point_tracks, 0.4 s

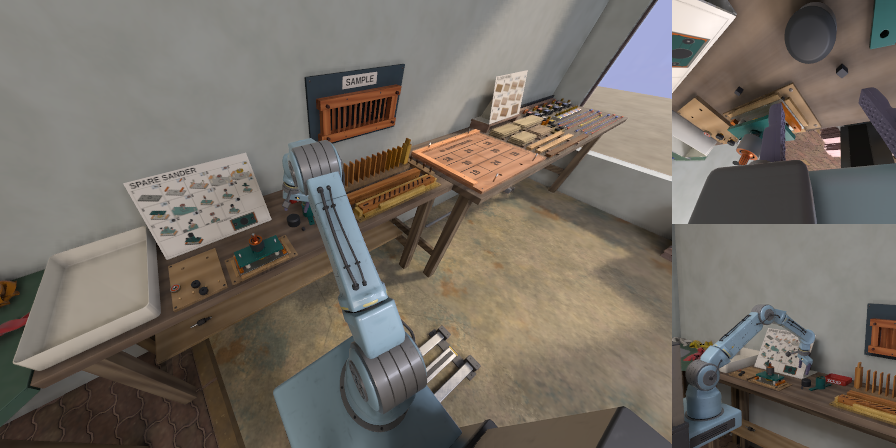R -193 -66 897, -29 72 63, 94 9 32, 67. Base. Camera 686, 0 -72 -70
0: (291.7, 181.4, 0.821)
1: (275.7, 205.2, 0.883)
2: (297.6, 207.7, 0.911)
base: (0.000, 0.000, 0.000)

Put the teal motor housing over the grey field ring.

0: (296.2, 177.7, 0.854)
1: (287.0, 205.9, 0.913)
2: (304.7, 199.2, 0.959)
